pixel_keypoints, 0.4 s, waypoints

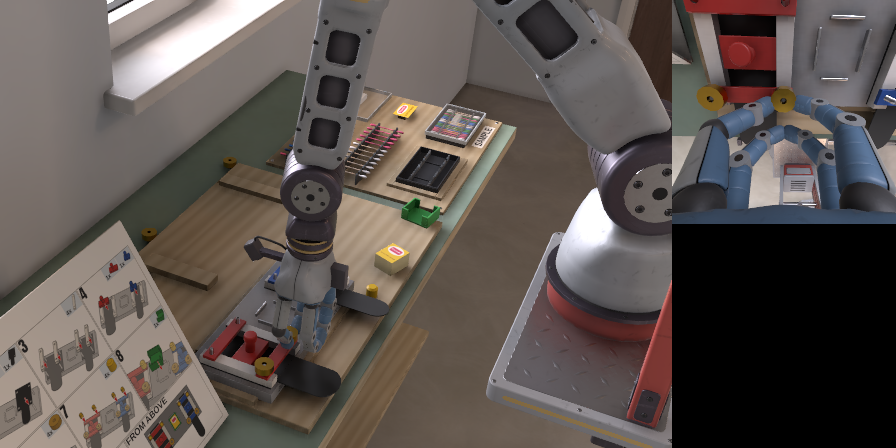R -43 154 1256, -6 83 56, 36 -51 78, 16, tips 18 -16 145, 18 16 145, -18 4 145, -18 -5 145. Camera 899, 6 -83 -56

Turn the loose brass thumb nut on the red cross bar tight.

R468564500459675505468663494t500527485i500461475m500463471r500536472
